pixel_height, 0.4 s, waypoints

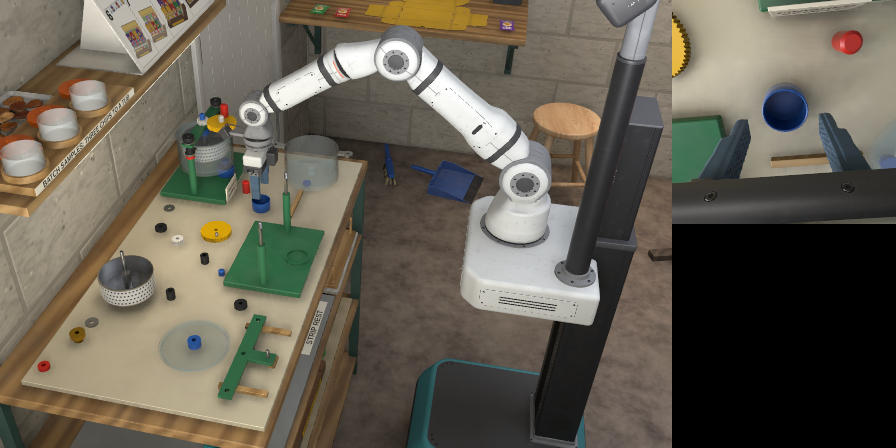R -179 1085 1607, -1 100 1, 22 0 98, 60. Base. Camera 1166, 1 60 80, 100 -1 0

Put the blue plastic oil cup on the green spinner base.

R260200035
